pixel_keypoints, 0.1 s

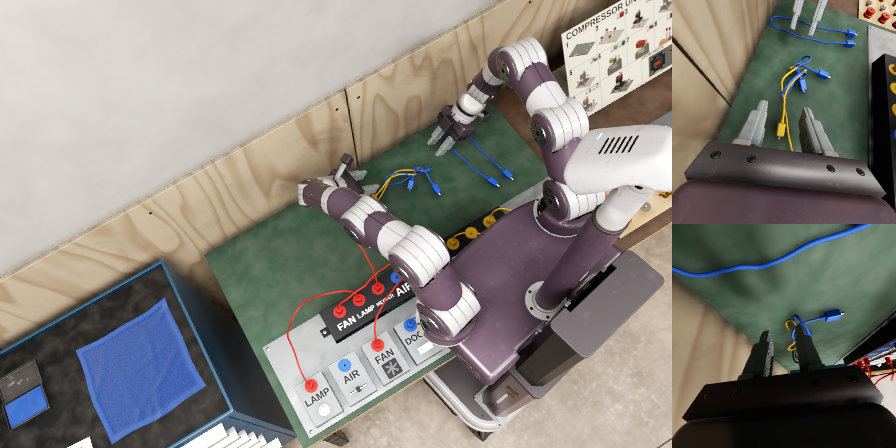R 293 -224 1686, -41 59 70, 47 79 -39, 33. L 88 -117 1620, 67 -18 72, 60 71 -38, 46. Base. Camera 1554, -12 -39 -91

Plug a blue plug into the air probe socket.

R621341501593374501603394501 L503443501538448501524424501 B500500500
